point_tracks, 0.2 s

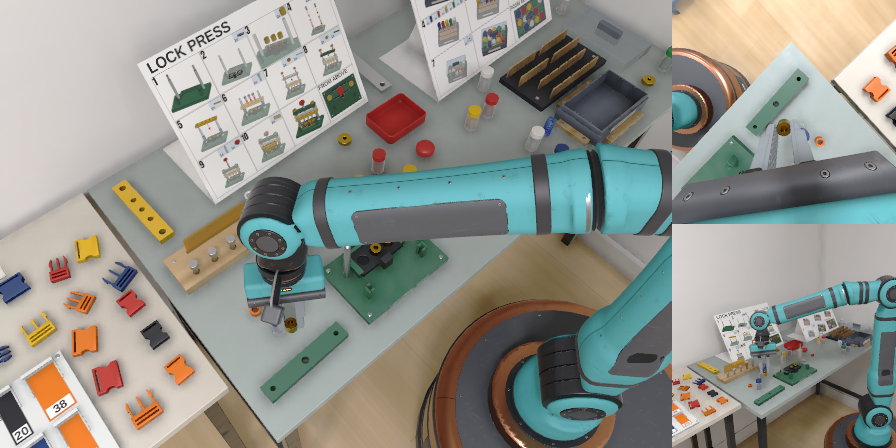R -71 148 890, 3 70 72, -99 12 -8, 19. Camera 949, 0 -54 -84
0: (282.3, 269.3, 0.804)
1: (301.7, 317.1, 0.892)
2: (276.9, 320.5, 0.889)

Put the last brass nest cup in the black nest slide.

0: (310.7, 257.8, 0.801)
1: (314.2, 309.8, 0.886)
2: (301.7, 306.1, 0.889)
